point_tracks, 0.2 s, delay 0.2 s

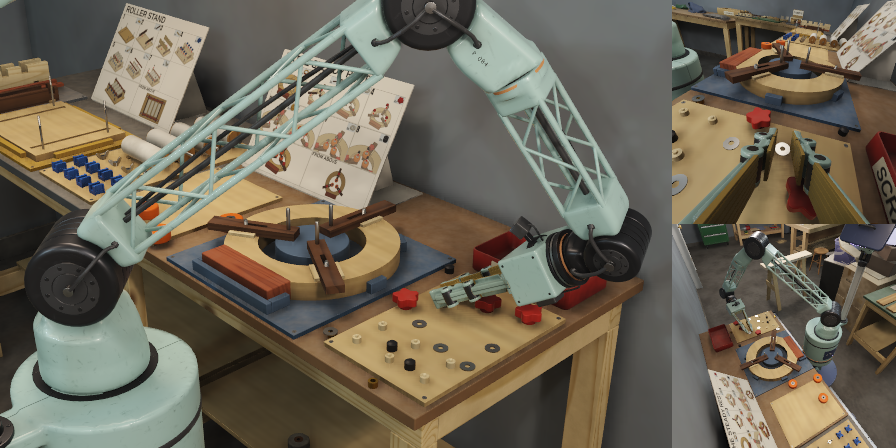R 199 120 1613, -66 27 70, 62 -34 71, 23. Camera 827, -1 -90 -43
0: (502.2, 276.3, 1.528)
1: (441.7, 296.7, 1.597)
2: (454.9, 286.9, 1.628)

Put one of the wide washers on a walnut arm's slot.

0: (503.1, 264.7, 1.519)
1: (442.6, 285.6, 1.589)
2: (455.5, 276.3, 1.619)
